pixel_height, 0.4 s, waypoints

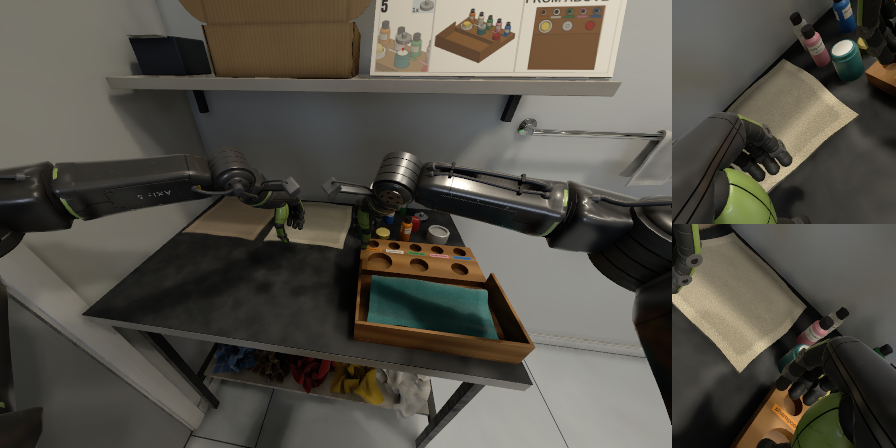R 62 338 424, -5 100 0, -7 0 100, 46, tips 15 16 124, 21 77 125, 4 77 125, -13 77 121, -28 79 109. L -110 341 445, 7 100 -2, -37 0 -93, 46, tips 15 -16 124, 21 -77 125, 4 -77 125, -13 -78 121, -28 -79 109. Base. Head 8 35. Camera 444, 0 58 81, 100 0 0

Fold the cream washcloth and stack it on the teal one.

R332227064502500500501t500500500i500499500m500500500r500500500l500500500 L274223062501500500501t500500500i500501500m500501500r500500500l500501500 B500500500 E500501
